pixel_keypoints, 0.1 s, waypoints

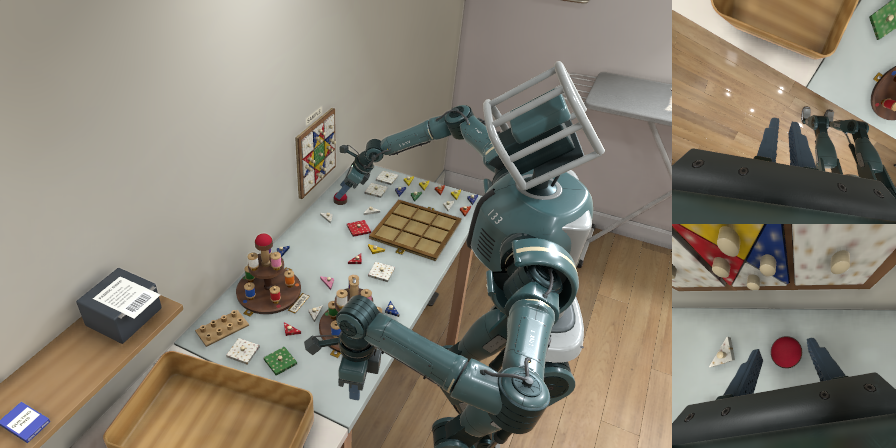R 20 -121 2099, -52 58 62, 25 -60 76, 63. L 40 331 1195, 1 79 61, 23 -60 77, 15. Base. Camera 1241, -1 -79 -61

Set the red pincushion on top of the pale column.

R523425508502467508507448508 L520685500521734500517755500 B500500500
